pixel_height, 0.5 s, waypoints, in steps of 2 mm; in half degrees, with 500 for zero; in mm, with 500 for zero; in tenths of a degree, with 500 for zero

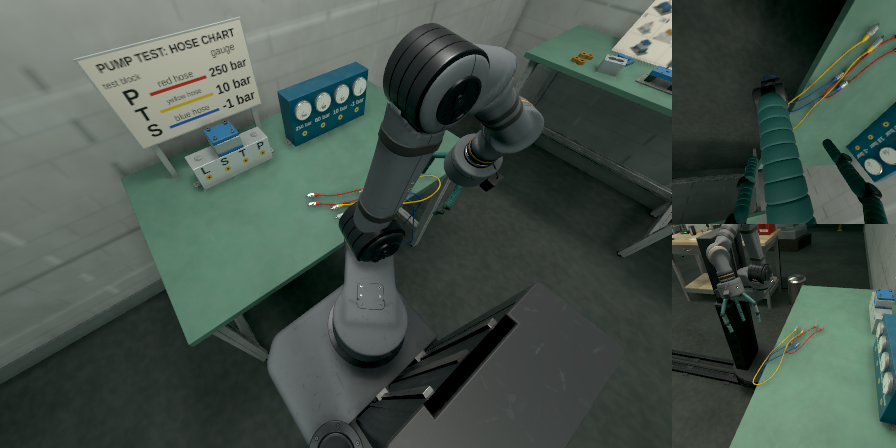R 293 554 490, -1 94 34, -98 6 -19, 128. Base. Camera 1518, 0 83 56, 100 0 0

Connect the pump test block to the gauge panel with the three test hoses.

R429188479498473487454 B501500500
